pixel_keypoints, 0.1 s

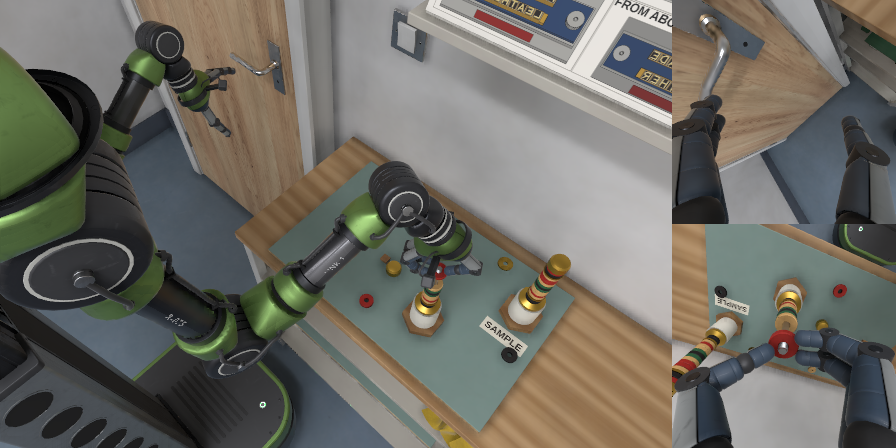R 183 84 833, 13 50 86, -94 -21 27, 20, tips 0 -18 128, 12 19 130, -12 18 131. L -268 -299 1141, 38 -3 92, -2 100 4, 126, tips 0 75 145, 12 -74 147, -12 -74 147. Base. Camera 1775, -2 -56 -83

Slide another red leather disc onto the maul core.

R604525507607573508593568504t500509495i500492496m500493496 L358299500 B500500500
